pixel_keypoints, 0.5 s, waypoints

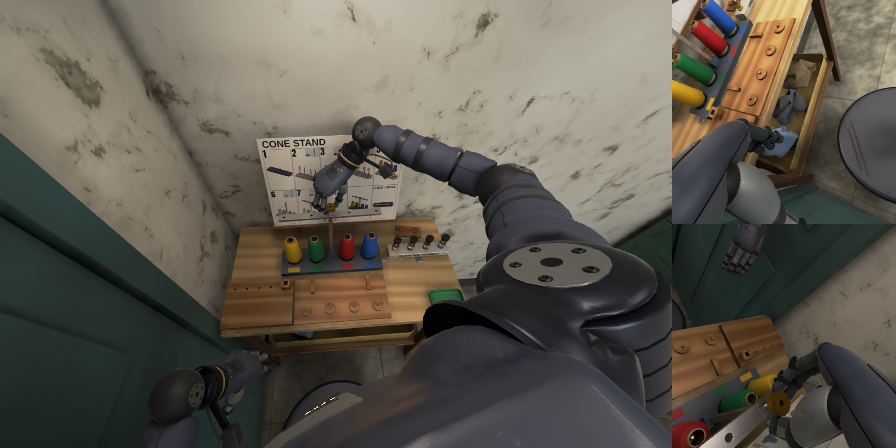R -16 -49 712, -6 55 84, -83 44 -35, 20, tips 15 28 124, 24 63 125, 6 64 125, -10 42 56, -22 42 51. L -199 376 573, -14 78 61, -58 43 -69, 96, tips 15 12 123, 21 -106 124, 4 -106 125, -13 -107 122, -28 -104 102. Base. Head -33 52. Camera 824, 0 -61 -79

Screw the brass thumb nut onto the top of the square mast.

R495432507497473503489478510t501511497i499494499m500495498r500499501l501498501 L408711499 B500500500 E501500
